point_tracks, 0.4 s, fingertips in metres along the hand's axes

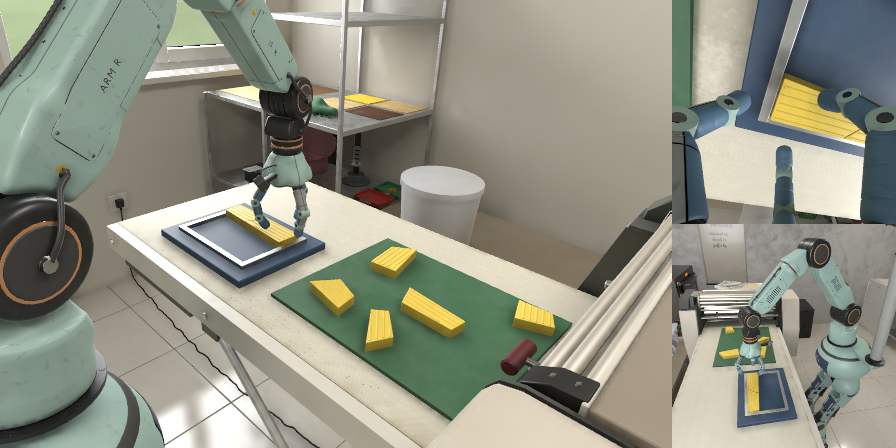R -98 -5 978, -4 89 46, -57 -40 72, 68, tips 0 -42 146, 37 21 147, -36 21 147. Base. Camera 495, 4 -90 -44
0: (286.0, 164.4, 0.923)
1: (297.5, 229.6, 0.947)
2: (276.0, 212.4, 1.010)
3 thumb: (0.000, -0.042, 0.146)
4 index: (0.037, 0.021, 0.147)
5 middle: (-0.036, 0.021, 0.147)
base: (0.000, 0.000, 0.000)

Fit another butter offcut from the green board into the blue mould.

0: (311.2, 171.9, 0.881)
1: (309.4, 241.7, 0.897)
2: (311.8, 219.7, 0.976)
